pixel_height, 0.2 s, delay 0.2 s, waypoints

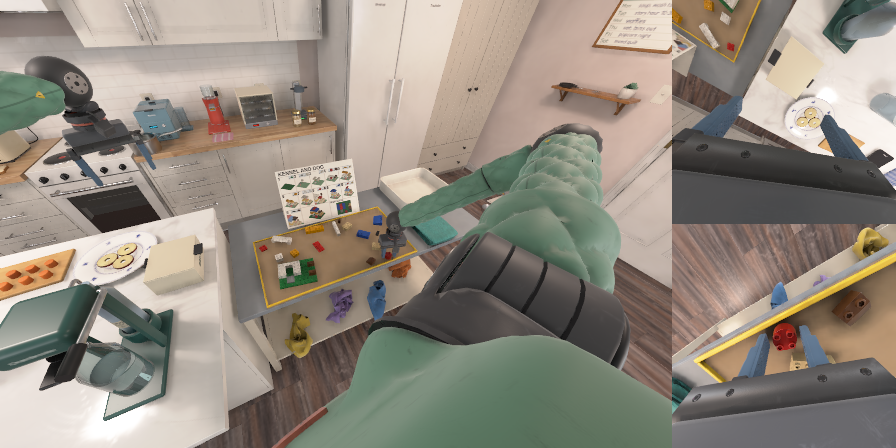R 248 820 660, 0 100 0, -99 0 -14, 43. L -565 315 534, 0 100 0, -71 0 -70, 110. Camera 848, 0 69 73, 100 0 0

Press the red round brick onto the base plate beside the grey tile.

R388253028500500500457 L125171533500500500500
